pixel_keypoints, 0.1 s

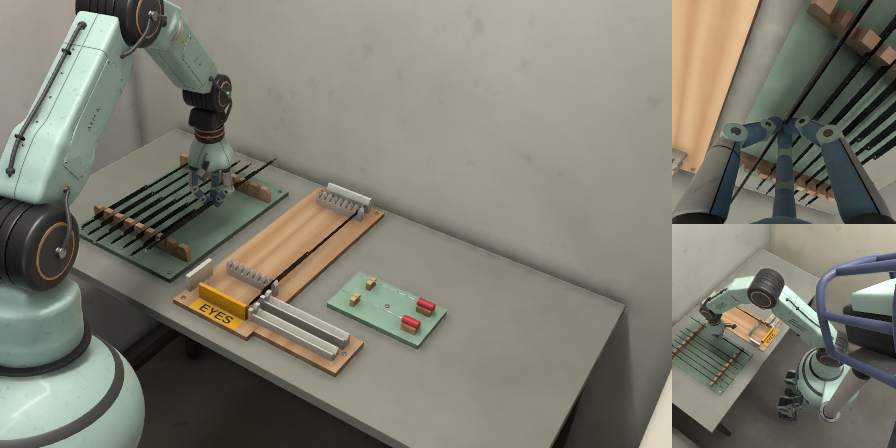R -260 -53 1644, -4 81 58, -84 -35 43, 0, tips 0 -10 146, 6 4 145, -6 4 146. Base. Camera 989, 5 -82 -58

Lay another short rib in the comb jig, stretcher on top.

R394395489400472489391466490t500514492i485490489m517489488 B500500500
